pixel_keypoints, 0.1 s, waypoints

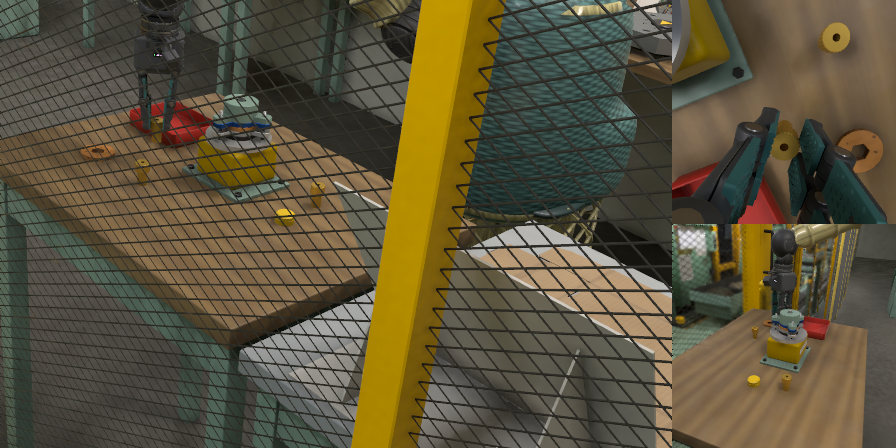R -309 -188 1661, -11 88 46, -99 -4 -16, 21. Camera 726, 12 -88 -46

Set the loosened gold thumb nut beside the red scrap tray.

R323268511325367508315365513
